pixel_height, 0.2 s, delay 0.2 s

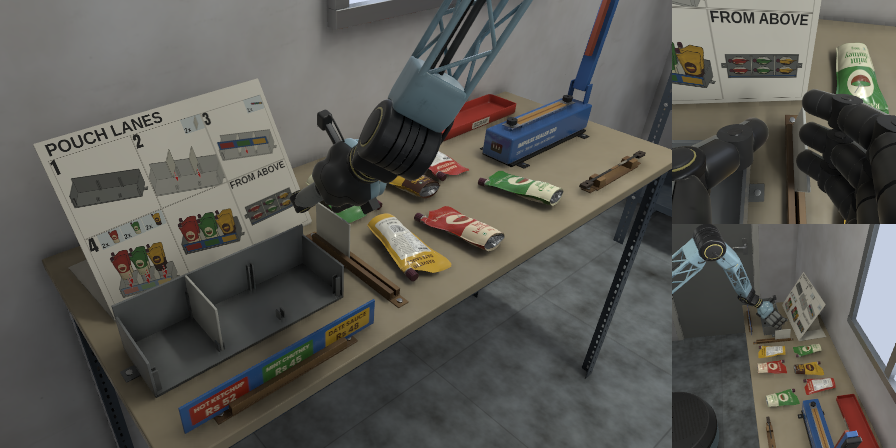R -26 501 826, -38 68 63, 81 -8 58, 26, tips 0 -26 176, 30 23 178, 0 24 178, -30 24 178. Base. Camera 642, 0 56 83, 100 0 0

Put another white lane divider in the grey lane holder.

R333190134496502499500t500500500i500500500m500500500r500500500 B500500500
